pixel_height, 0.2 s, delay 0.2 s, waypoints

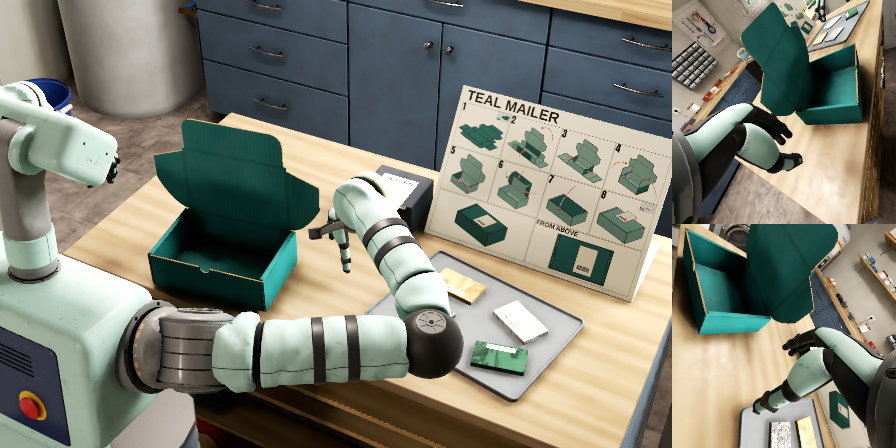R -13 1028 1233, -2 100 1, -22 -1 97, 78, tips 13 -6 104, 18 84 105, 3 85 105. L -465 1008 1427, 9 99 -11, -92 4 -39, 24, tips 13 -21 105, 18 -58 106, 3 -57 105. Base. Camera 1178, -1 62 79, 100 2 0

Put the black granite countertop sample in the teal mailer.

R336249155500500499501t500500500i500500500m500500500 L094179173500500499501t500500499i500500500m500499501 B524488500
